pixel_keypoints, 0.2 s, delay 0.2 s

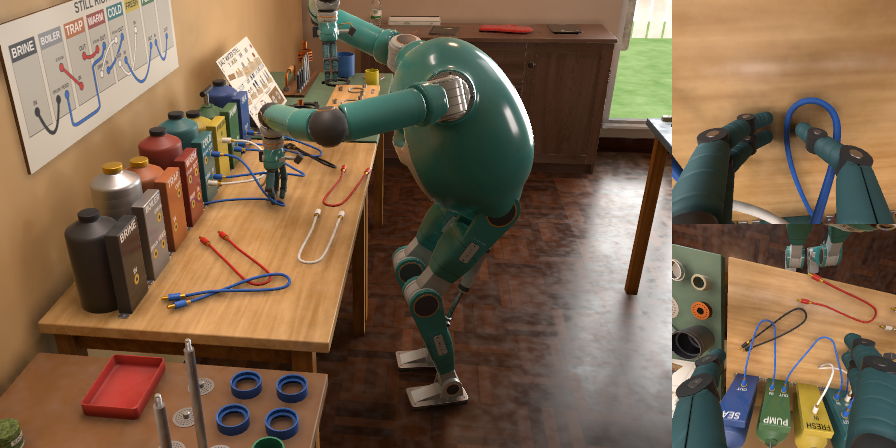R -22 -464 2061, 2 89 45, 11 45 -89, 126, tips 0 -75 146, 12 74 147, -12 74 147. L -170 -79 1932, 1 91 42, -23 41 -88, 24, tips 0 22 146, 12 -20 147, -12 -20 147. Base. Camera 821, -2 -89 -45

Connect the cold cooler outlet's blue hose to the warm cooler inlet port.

R491210500 L437398501438461503442455499t500498500i500503500m500503500 B500500500
